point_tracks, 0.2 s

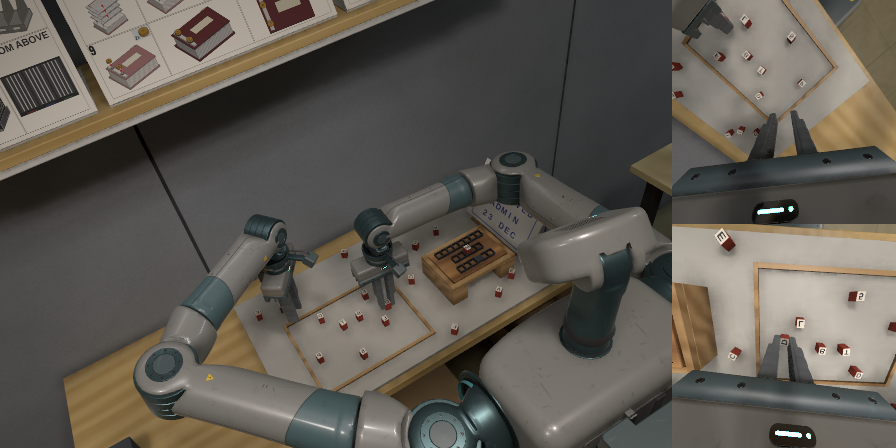R 125 192 1376, 17 71 69, -91 38 -17, 15. L -97 202 1283, 17 70 69, -13 71 -69, 26. Base. Camera 1968, -17 -71 -69
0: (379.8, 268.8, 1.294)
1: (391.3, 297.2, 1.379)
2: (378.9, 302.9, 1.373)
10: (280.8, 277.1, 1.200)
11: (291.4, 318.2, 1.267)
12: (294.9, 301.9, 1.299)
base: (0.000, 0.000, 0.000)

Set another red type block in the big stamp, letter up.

0: (394.5, 251.6, 1.278)
1: (404.7, 283.0, 1.360)
2: (393.3, 285.6, 1.360)
10: (280.9, 277.0, 1.200)
11: (291.4, 318.2, 1.267)
12: (295.0, 301.9, 1.299)
